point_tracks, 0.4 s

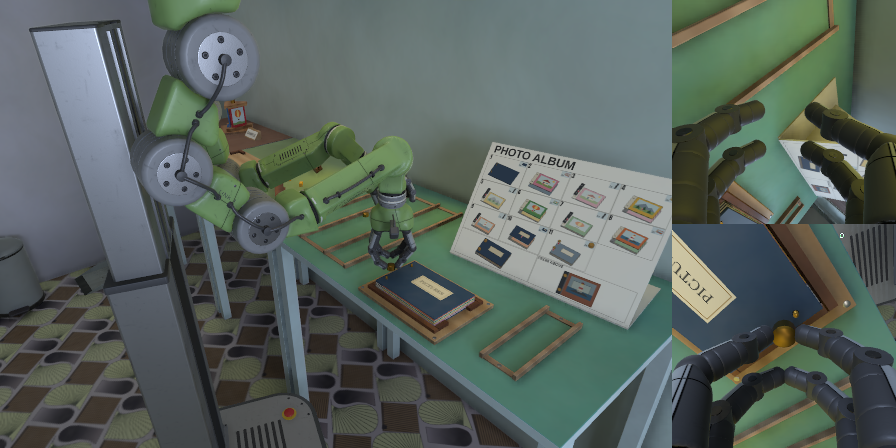R 126 80 1020, 5 85 53, -100 3 4, 14, tips 19 -15 146, 18 16 146, -18 6 143, -18 -6 143. L 181 -59 1195, 72 59 37, 68 -71 -17, 30, tips 18 23 146, 18 -23 146, -18 -23 146, -18 23 147. Base. Camera 611, -5 -89 -46
0: (390.6, 213.0, 0.957)
1: (397.3, 257.5, 1.019)
2: (382.3, 258.0, 1.021)
3: (0.019, -0.015, 0.146)
4: (0.018, 0.016, 0.146)
5: (-0.018, 0.006, 0.143)
6: (-0.018, -0.006, 0.143)
10: (371.4, 172.9, 1.151)
11: (408.4, 194.4, 1.190)
12: (395.3, 207.9, 1.199)
13: (0.018, 0.023, 0.146)
14: (0.018, -0.023, 0.146)
15: (-0.018, -0.023, 0.146)
16: (-0.018, 0.023, 0.147)
base: (0.000, 0.000, 0.000)

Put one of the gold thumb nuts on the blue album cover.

0: (383.1, 213.1, 0.966)
1: (386.4, 256.5, 1.031)
2: (378.0, 257.6, 1.029)
3: (0.019, -0.009, 0.144)
4: (0.019, 0.007, 0.143)
5: (-0.018, 0.008, 0.144)
6: (-0.018, -0.009, 0.144)
10: (371.5, 172.9, 1.151)
11: (408.5, 194.4, 1.191)
12: (395.4, 207.9, 1.199)
14: (0.018, -0.023, 0.147)
